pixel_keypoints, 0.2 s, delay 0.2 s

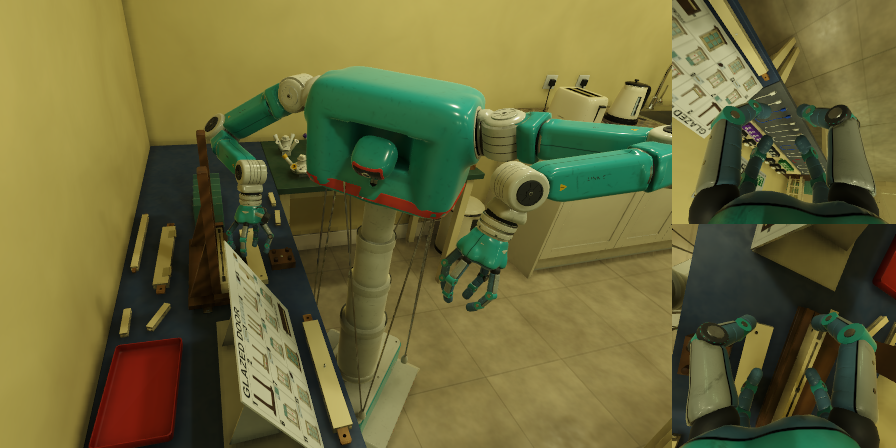R -243 68 1121, -7 97 24, -99 -9 8, 80, tips 0 -47 123, 47 0 123, 0 47 123, -47 0 123. L 219 126 709, -34 87 35, 76 3 65, 42, tips 0 27 123, 27 0 123, 0 -28 123, -28 0 123. Base. Camera 1585, 7 -83 -55

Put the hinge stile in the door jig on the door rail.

R398438493419503498379502482t500500500i500500500m500500500r499500500 L653517500629601497612606502t500500500i500500500m500499500r499500500 B500500500
